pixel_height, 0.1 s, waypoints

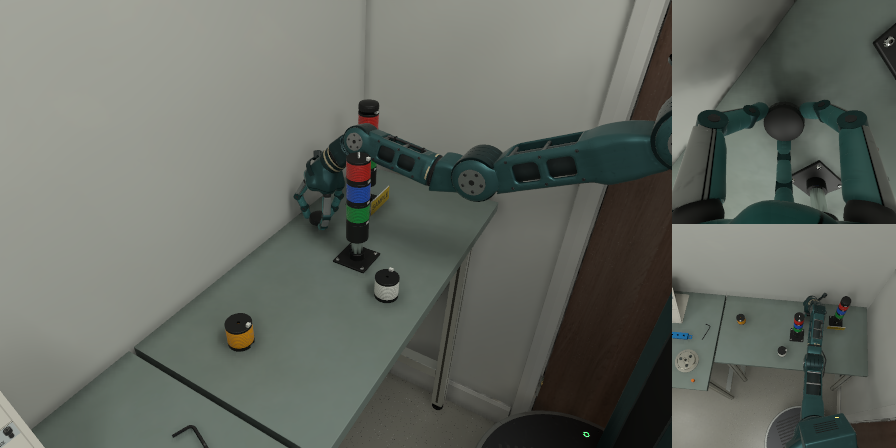R -45 687 1036, -13 99 4, 94 14 -30, 43, tips 0 -30 152, 26 15 152, -26 15 152. Camera 718, 0 56 83, 100 1 0

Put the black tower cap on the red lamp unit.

R318204065500500500486t500512496i485491494m516491493
